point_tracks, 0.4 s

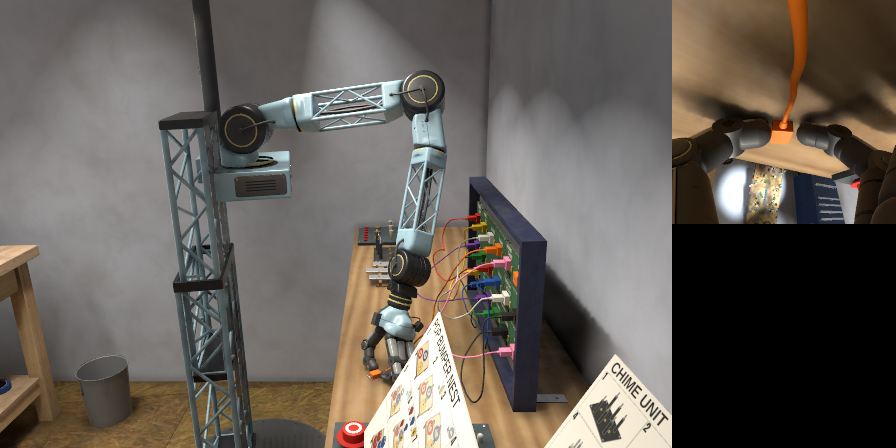R 106 378 1357, -29 96 -1, 52 14 -84, 23, tips 0 -24 158, 30 122 159, 0 22 160, -30 124 158. Base. Camera 753, -5 -96 -28
0: (390.7, 327.3, 1.359)
1: (372.4, 369.9, 1.375)
2: (382.2, 376.3, 1.339)
3: (0.000, -0.024, 0.158)
4: (0.030, 0.122, 0.159)
5: (0.000, 0.022, 0.160)
6: (-0.030, 0.124, 0.158)
base: (0.000, 0.000, 0.000)

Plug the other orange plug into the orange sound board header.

0: (390.8, 327.4, 1.359)
1: (373.6, 370.8, 1.371)
2: (381.0, 375.6, 1.344)
3: (0.000, -0.019, 0.158)
4: (0.030, 0.124, 0.157)
5: (0.000, 0.017, 0.160)
6: (-0.030, 0.125, 0.157)
